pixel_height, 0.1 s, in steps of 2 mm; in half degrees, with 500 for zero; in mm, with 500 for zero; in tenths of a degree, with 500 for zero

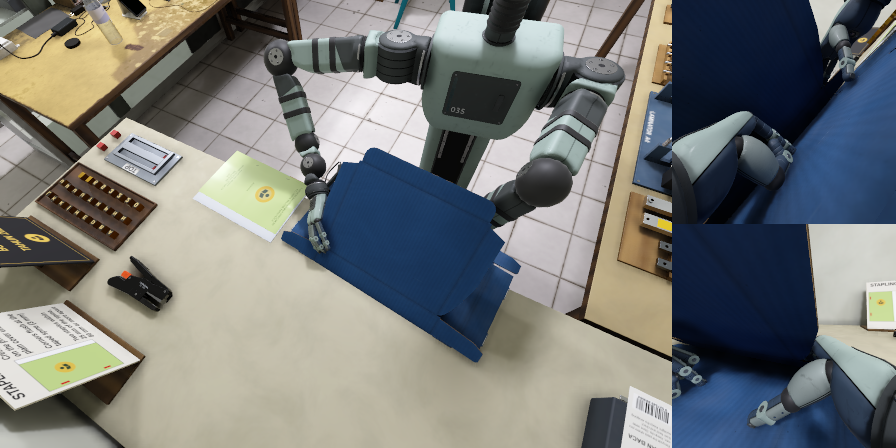R -48 775 393, 60 53 -60, -54 -29 -79, 81, tips 12 -11 103, 18 89 104, 3 92 105, -10 96 100. L 71 798 347, -58 69 -43, 56 72 40, 0, tips 17 -37 67, 14 -40 105, 5 -36 63, -9 -34 56. Base. Camera 1606, -6 87 48, 100 6 0

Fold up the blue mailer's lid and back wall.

R338235409494500504500t501500500i500500500m500497501r499491503 L382256398499500499500t501501501i503513494m500499500r500501500 B500500500
